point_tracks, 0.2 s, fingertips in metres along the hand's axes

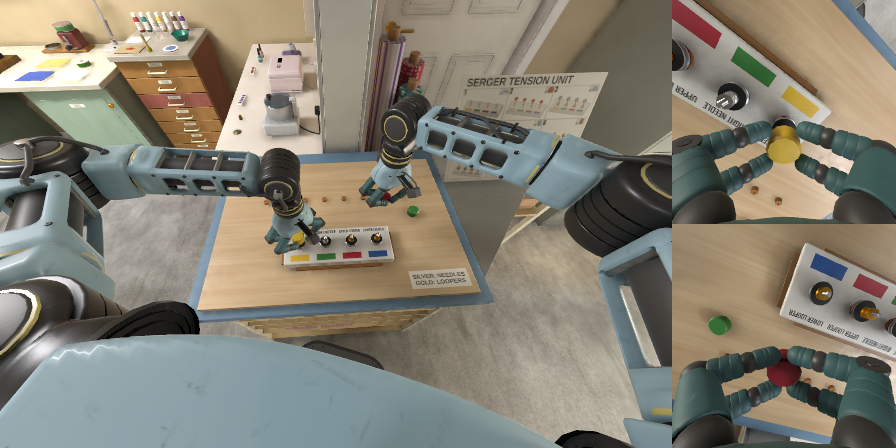R 122 -59 574, 0 55 83, -91 35 -23, 5, tips 19 -10 106, 19 11 107, -19 10 107, -19 -10 108. L -93 40 558, 0 54 84, -77 54 -35, 20, tips 19 18 109, 19 -18 109, -19 -18 109, -19 18 109. Base. Head 15 57. Camera 561, 0 -55 -84
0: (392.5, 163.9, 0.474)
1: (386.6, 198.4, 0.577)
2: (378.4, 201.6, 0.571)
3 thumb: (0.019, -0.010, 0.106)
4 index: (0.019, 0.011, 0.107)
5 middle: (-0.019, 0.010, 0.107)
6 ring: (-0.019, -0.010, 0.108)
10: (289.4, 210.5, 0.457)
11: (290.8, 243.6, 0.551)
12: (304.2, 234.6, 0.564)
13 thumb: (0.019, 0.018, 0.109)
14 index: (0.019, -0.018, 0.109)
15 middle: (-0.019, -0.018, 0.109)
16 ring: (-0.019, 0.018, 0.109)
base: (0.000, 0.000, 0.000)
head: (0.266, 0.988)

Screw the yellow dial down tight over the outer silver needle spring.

0: (392.5, 163.8, 0.474)
1: (385.8, 198.7, 0.576)
2: (379.1, 201.3, 0.572)
3 thumb: (0.019, -0.004, 0.102)
4 index: (0.019, -0.001, 0.097)
5 middle: (-0.019, -0.002, 0.097)
6 ring: (-0.019, 0.003, 0.097)
10: (289.8, 210.4, 0.457)
11: (294.8, 245.7, 0.547)
12: (300.8, 232.2, 0.568)
